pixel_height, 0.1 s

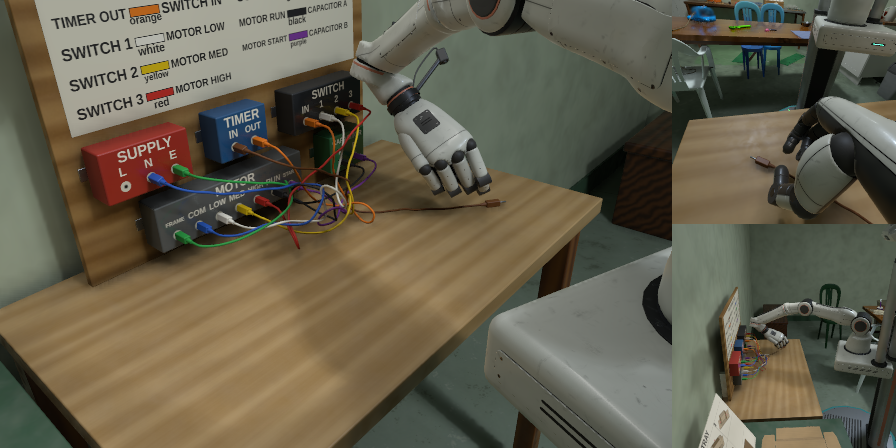R 242 455 964, 46 88 14, 29 -1 -96, 10, tips 24 45 155, 25 90 157, 9 62 105, -14 57 94, -30 55 85. Base. Camera 497, -2 48 88, 100 4 0

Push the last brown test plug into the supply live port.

R474187041500500500501t500500500i500499500m500500500r500500500l500500499 B500500500
